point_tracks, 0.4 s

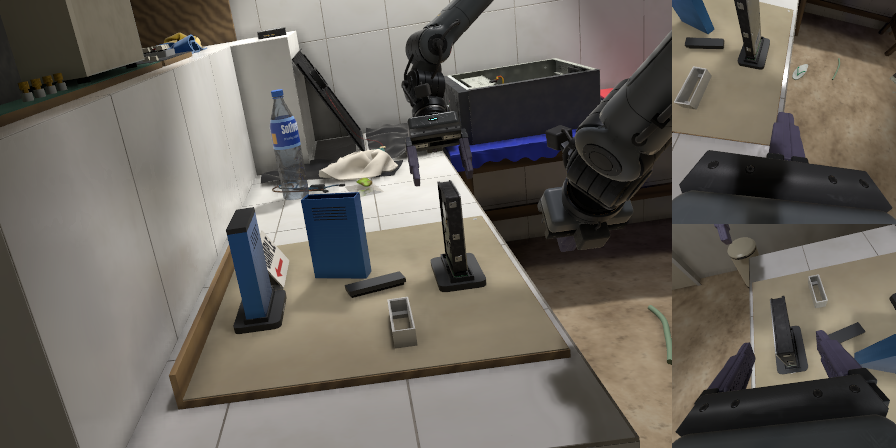R 199 -94 1180, 10 88 -47, -99 14 6, 86. L 315 20 865, 11 40 91, 99 -14 -6, 0. Base. Camera 529, -16 -93 -33
0: (430.8, 121.0, 1.236)
1: (470.3, 168.4, 1.177)
2: (413.4, 176.9, 1.183)
10: (587.7, 200.1, 0.756)
11: (573.2, 236.8, 0.865)
12: (558.5, 238.9, 0.866)
base: (0.000, 0.000, 0.000)

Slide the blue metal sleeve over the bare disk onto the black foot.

0: (426.9, 107.3, 1.240)
1: (457.2, 156.1, 1.173)
2: (400.3, 162.0, 1.200)
10: (588.1, 200.1, 0.755)
11: (573.7, 236.9, 0.864)
12: (558.6, 239.0, 0.865)
